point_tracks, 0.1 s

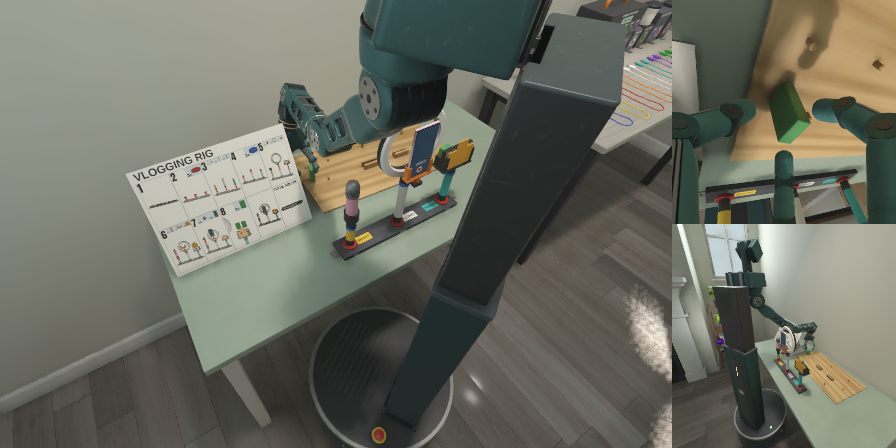R -94 -190 1196, 39 64 66, 88 -47 -7, 56, tips 0 -36 152, 32 18 153, -31 18 153. Base. Camera 846, 0 -65 -76
0: (289.5, 137.3, 1.116)
1: (296.7, 171.5, 1.198)
2: (316.6, 160.6, 1.193)
3: (0.000, -0.036, 0.152)
4: (0.032, 0.018, 0.153)
5: (-0.031, 0.018, 0.153)
base: (0.000, 0.000, 0.000)

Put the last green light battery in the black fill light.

0: (289.8, 139.5, 1.122)
1: (296.9, 173.2, 1.204)
2: (316.7, 162.4, 1.199)
